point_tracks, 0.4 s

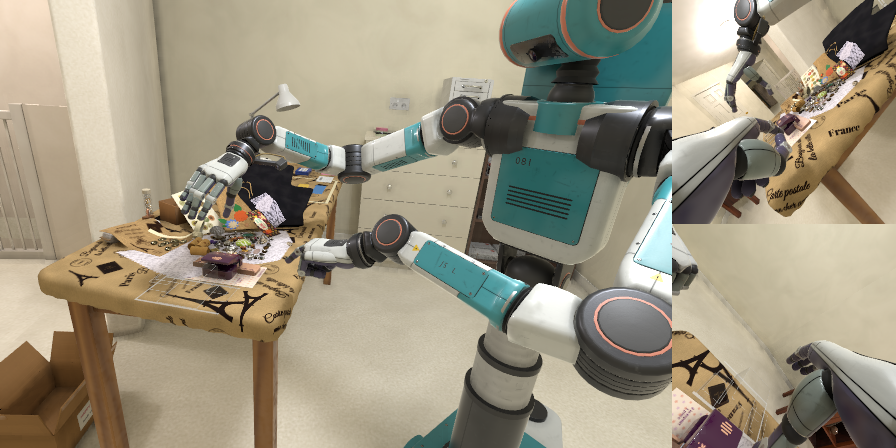R -258 -20 741, -36 92 12, -15 8 -99, 93, tips 15 -14 120, 21 107 117, 4 109 121, -13 110 118, -28 105 96. L -55 116 722, -42 79 45, 81 55 -19, 0, tips 32 -78 94, 29 -110 116, 5 -29 74, -8 -26 68, -19 -28 65. Camera 1190, 7 -94 -34
0: (231.1, 159.7, 0.726)
1: (224.6, 212.3, 0.797)
2: (198.2, 215.0, 0.685)
3: (0.015, -0.014, 0.120)
4: (0.021, 0.107, 0.117)
5: (0.004, 0.109, 0.121)
6: (-0.013, 0.110, 0.118)
7: (-0.028, 0.105, 0.096)
10: (332.7, 234.6, 0.668)
11: (311.9, 282.5, 0.720)
12: (304.1, 276.8, 0.724)
13: (0.032, -0.078, 0.094)
14: (0.029, -0.110, 0.116)
15: (0.005, -0.029, 0.074)
16: (-0.008, -0.026, 0.068)
17: (-0.019, -0.028, 0.065)

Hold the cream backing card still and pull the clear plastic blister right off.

0: (231.3, 159.1, 0.727)
1: (224.8, 211.8, 0.798)
2: (198.5, 214.2, 0.686)
4: (0.021, 0.108, 0.117)
5: (0.004, 0.108, 0.121)
7: (-0.028, 0.105, 0.097)
10: (332.5, 234.6, 0.667)
11: (311.8, 282.6, 0.719)
12: (304.0, 276.9, 0.723)
13: (0.032, -0.077, 0.095)
14: (0.029, -0.111, 0.115)
17: (-0.018, -0.029, 0.065)
